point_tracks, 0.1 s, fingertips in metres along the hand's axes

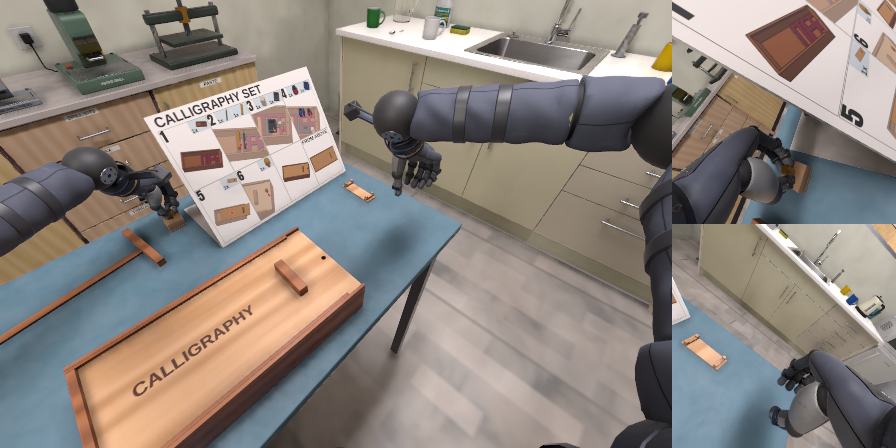R 150 -85 633, 0 71 71, 67 -53 53, 31, tips 15 24 124, 21 69 126, 4 70 126, -13 70 121, -28 71 109. L -405 -30 700, -1 71 71, 4 71 -71, 6, tips 15 -36 123, 24 -57 125, 6 -58 125, -10 -40 60, -21 -40 54. Base. Head -11 45. Camera 522, 0 -71 -71
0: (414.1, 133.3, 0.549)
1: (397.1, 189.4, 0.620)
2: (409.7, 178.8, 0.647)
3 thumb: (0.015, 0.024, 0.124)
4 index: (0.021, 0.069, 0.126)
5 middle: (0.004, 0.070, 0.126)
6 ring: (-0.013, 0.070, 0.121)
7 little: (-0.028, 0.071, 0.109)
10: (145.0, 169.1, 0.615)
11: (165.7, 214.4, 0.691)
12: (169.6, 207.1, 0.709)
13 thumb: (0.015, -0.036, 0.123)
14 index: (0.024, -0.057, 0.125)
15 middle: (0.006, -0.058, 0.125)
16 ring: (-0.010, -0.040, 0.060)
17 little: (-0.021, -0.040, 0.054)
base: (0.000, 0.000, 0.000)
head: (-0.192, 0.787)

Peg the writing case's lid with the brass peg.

0: (414.2, 133.2, 0.548)
1: (397.2, 189.4, 0.620)
2: (409.8, 178.8, 0.647)
7 little: (-0.028, 0.072, 0.109)
10: (137.0, 154.6, 0.590)
11: (159.9, 202.3, 0.668)
12: (163.2, 196.7, 0.682)
13 thumb: (0.017, -0.052, 0.117)
14 index: (0.022, -0.048, 0.121)
15 middle: (0.005, -0.050, 0.121)
16 ring: (-0.010, -0.041, 0.058)
17 little: (-0.021, -0.041, 0.052)
head: (-0.190, 0.788)
